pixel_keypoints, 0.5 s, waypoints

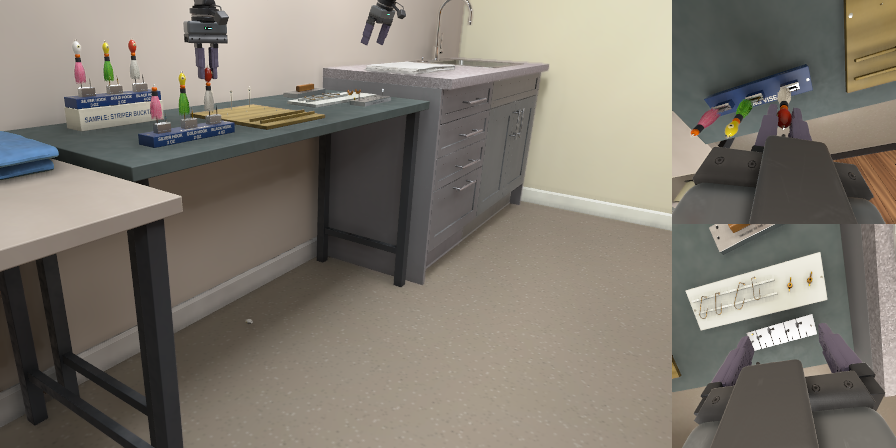R 138 -683 2001, -30 80 52, 61 -26 75, 94. L -320 -374 1337, -3 94 35, 88 -14 45, 20. Base. Camera 1099, 3 -94 -35

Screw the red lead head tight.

R547178500 L369199500375276489369274511
